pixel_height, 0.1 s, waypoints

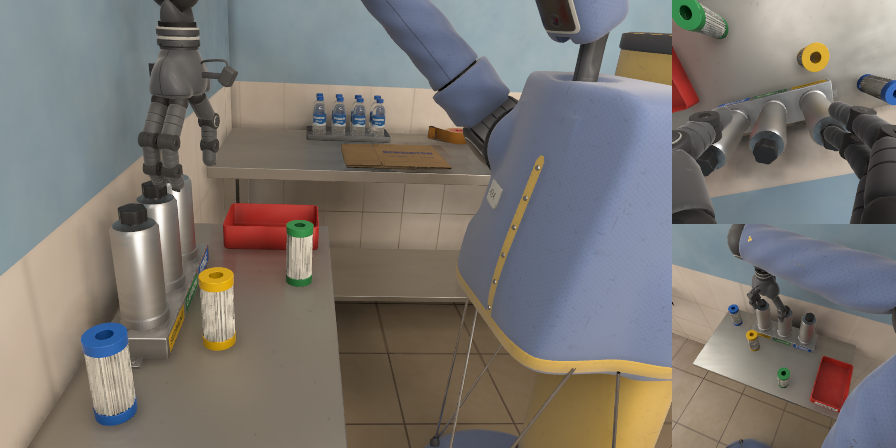R -224 230 766, 0 100 1, -25 1 -97, 105, tips 0 -69 177, 15 59 178, -15 59 178. Base. Camera 511, 2 39 92, 100 -5 0

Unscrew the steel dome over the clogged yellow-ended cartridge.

R174169279500506501476t500511500i500485500m500485500 B500501501
